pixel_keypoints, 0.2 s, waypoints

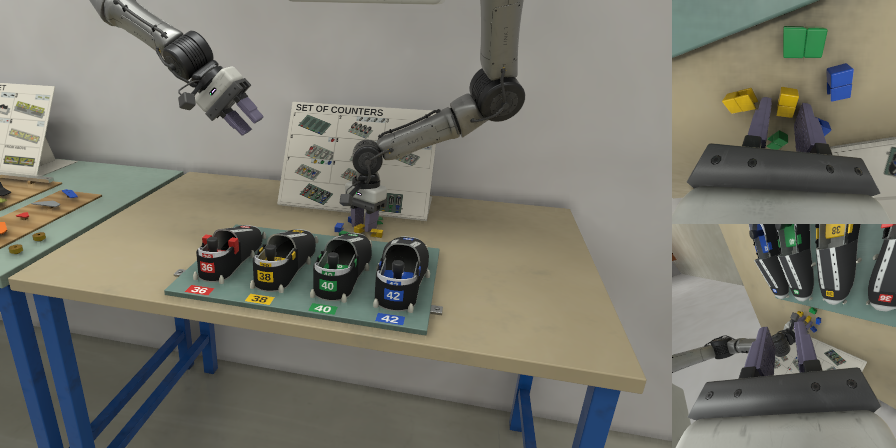R -175 -205 1052, 67 73 13, -70 57 44, 27. L 72 -2 1327, -2 92 39, -75 -27 60, 32. Base. Camera 538, 2 -92 -39

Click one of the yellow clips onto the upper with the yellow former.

R371279500 L529431501519494501535502501
